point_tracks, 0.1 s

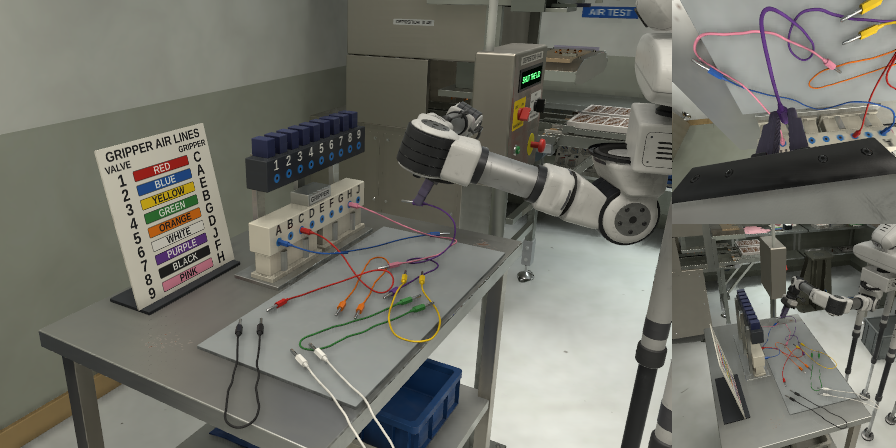R 206 -62 1566, -39 79 48, -38 33 -86, 12. Base. Camera 652, 0 -93 -35
0: (442.3, 156.8, 1.508)
1: (420.9, 195.8, 1.579)
2: (417.4, 199.8, 1.552)
base: (0.000, 0.000, 0.000)

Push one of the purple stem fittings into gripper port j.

0: (423.4, 152.1, 1.562)
1: (404.2, 190.0, 1.633)
2: (401.0, 192.2, 1.617)
